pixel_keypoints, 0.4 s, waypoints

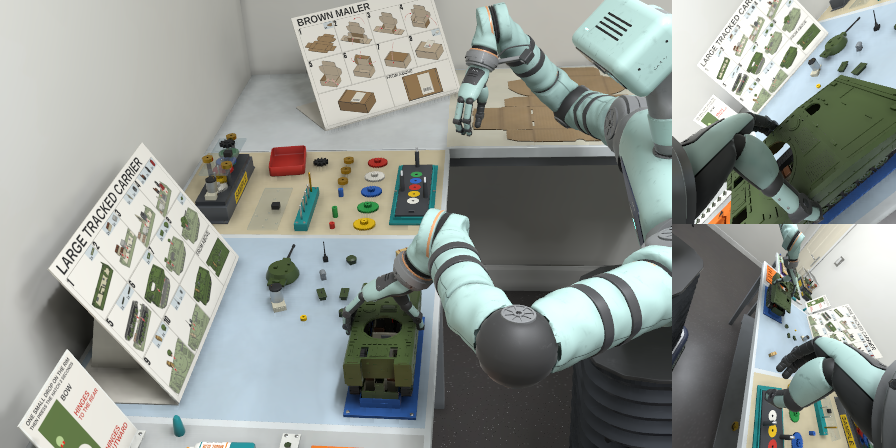R 271 -194 1659, 9 85 52, -64 44 -62, 26, tips 12 20 104, 18 59 105, 4 59 106. L 74 162 1322, 8 85 52, 99 1 -17, 81, tips 13 18 98, 18 -94 101, 3 -92 105. Base. Camera 919, -9 -85 -52

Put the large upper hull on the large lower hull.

R634268500642346501627361499t500500500i500499500m500501499 L542561502577655501515652502t498499500i500507502m501508501
